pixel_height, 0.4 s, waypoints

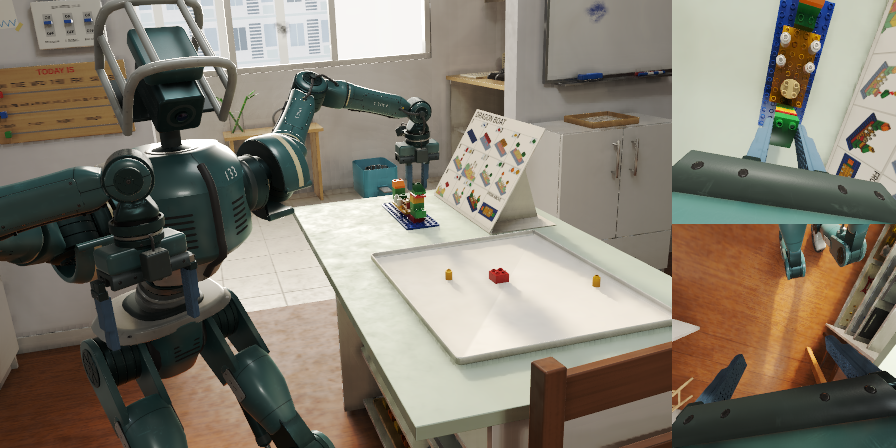R -275 376 776, 0 100 0, 72 0 70, 110. L 194 443 1683, -2 99 11, 98 0 20, 31. Base. Camera 558, -2 31 95, 100 7 0

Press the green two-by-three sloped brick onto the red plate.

R153322182 L416187104500500500469 B500500500
